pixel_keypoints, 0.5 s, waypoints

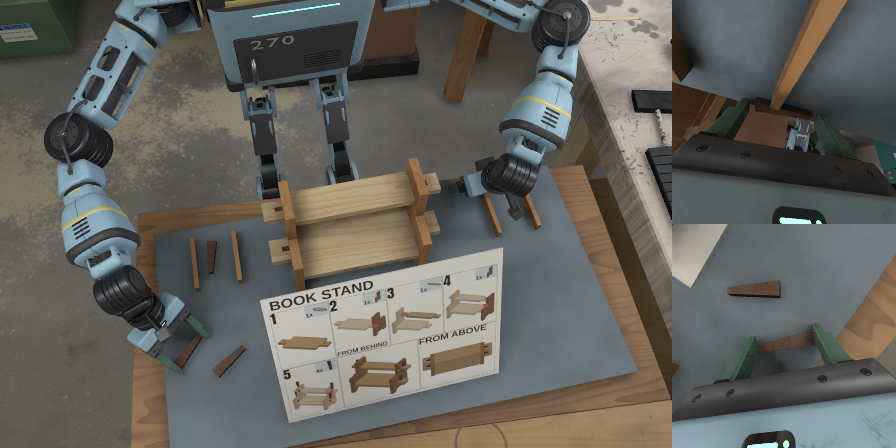R -292 251 1213, 43 65 63, -54 74 -40, 74. L 313 -97 1396, -17 -1 99, -94 30 -16, 91. Base. Camera 1227, 0 -47 -88

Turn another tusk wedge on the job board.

R317639504368663503341714506 L656432501617444502651428499
